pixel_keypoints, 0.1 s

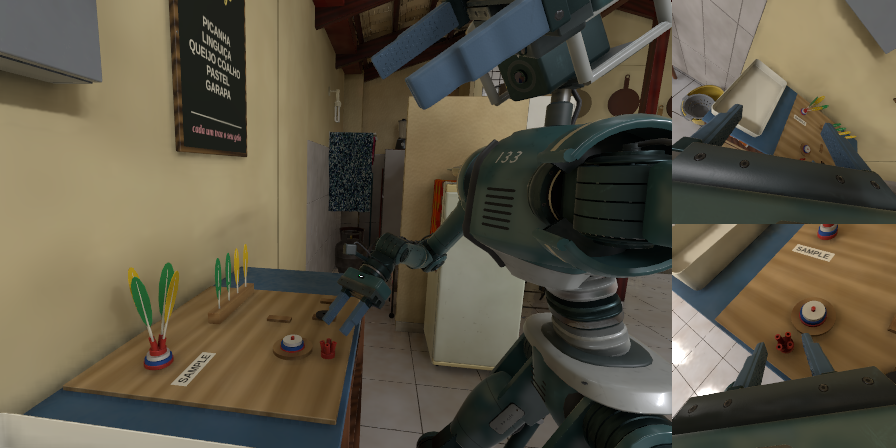R 3 207 722, -61 72 -33, -60 -15 78, 49. L 50 -112 251, -82 52 23, -8 -51 86, 110. Base. Camera 396, 3 -99 -16

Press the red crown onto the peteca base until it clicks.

R532586500511663499490644498 L728117500 B500500500
